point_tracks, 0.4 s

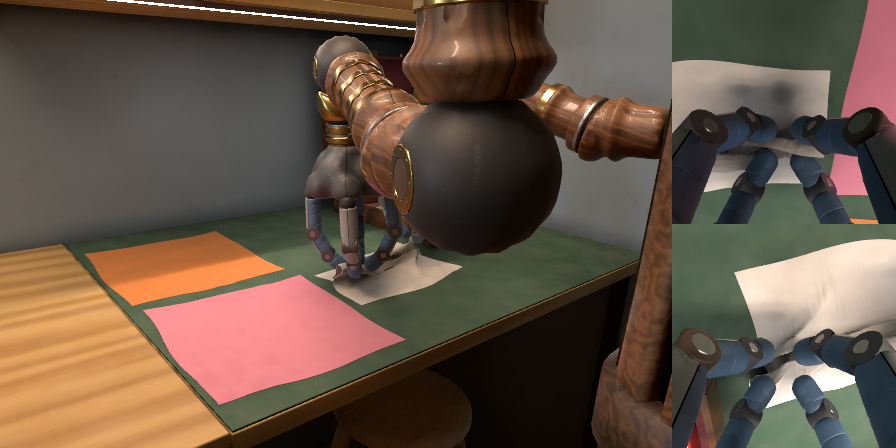R 144 10 944, -8 98 20, -99 -10 10, 29, tips 0 -24 179, 24 0 179, 0 24 179, -24 0 179. L 31 55 816, 7 94 32, -12 33 -94, 23, tips 0 22 179, 22 0 179, 0 -21 179, -22 0 179. Base. Camera 324, 3 -96 -28
0: (424.5, 160.3, 0.921)
1: (430.8, 230.2, 0.942)
2: (402.8, 227.3, 0.947)
3: (0.000, -0.024, 0.179)
4: (0.024, 0.000, 0.179)
5: (0.000, 0.024, 0.179)
6: (-0.024, 0.000, 0.179)
10: (350.0, 182.6, 0.778)
11: (354.0, 264.9, 0.796)
12: (356.4, 253.8, 0.837)
13: (0.000, 0.022, 0.179)
14: (0.022, 0.000, 0.179)
15: (0.000, -0.021, 0.179)
16: (-0.022, 0.000, 0.179)
base: (0.000, 0.000, 0.000)

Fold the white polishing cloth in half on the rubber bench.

0: (423.2, 159.2, 0.922)
1: (430.7, 229.1, 0.944)
2: (398.9, 225.5, 0.949)
3: (0.000, -0.028, 0.179)
4: (0.027, 0.000, 0.179)
5: (0.000, 0.027, 0.179)
6: (-0.028, 0.000, 0.179)
10: (350.3, 180.6, 0.779)
11: (353.1, 264.2, 0.793)
12: (356.1, 250.3, 0.843)
13: (0.000, 0.028, 0.179)
14: (0.028, 0.000, 0.179)
15: (0.000, -0.028, 0.179)
16: (-0.028, 0.000, 0.179)
